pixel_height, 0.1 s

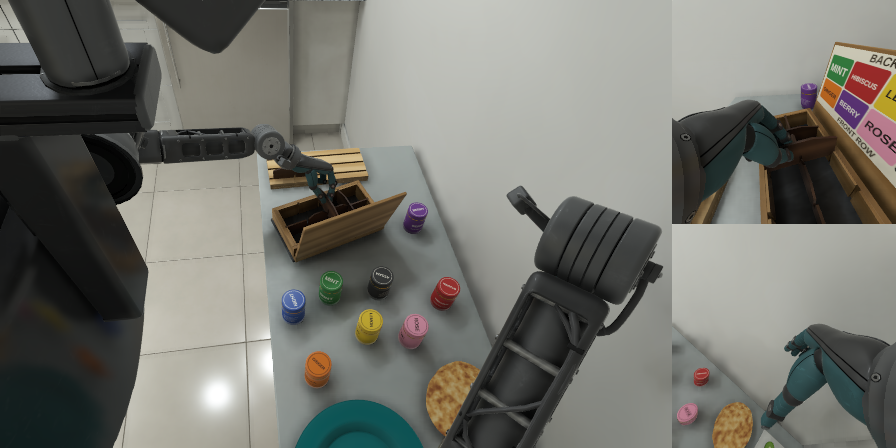R 337 459 274, 4 99 10, 92 -7 39, 96, tips 15 -12 123, 21 106 124, 4 106 125, -13 107 122. L 42 851 750, 28 89 -36, -86 6 -51, 0, tips 16 -40 125, 24 -54 126, 7 -54 125, -10 -43 56. Base. Camera 943, 7 79 61, 100 -8 0

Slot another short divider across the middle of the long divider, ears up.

R563285484 L324198086500500500500t504481493i497510496m499508496r500500500 B500500500
